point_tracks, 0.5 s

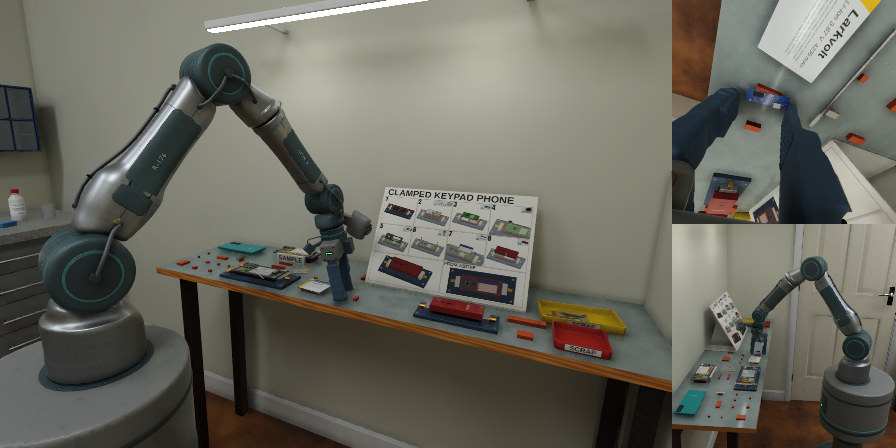R 27 170 1019, 23 94 26, 26 -32 91, 52. Base. Camera 405, 1 -98 -22
0: (334.9, 245.1, 0.987)
1: (341.8, 292.6, 0.986)
2: (348.2, 280.1, 1.051)
base: (0.000, 0.000, 0.000)

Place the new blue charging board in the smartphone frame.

0: (335.2, 245.0, 0.987)
1: (342.6, 291.6, 0.991)
2: (348.1, 280.9, 1.047)
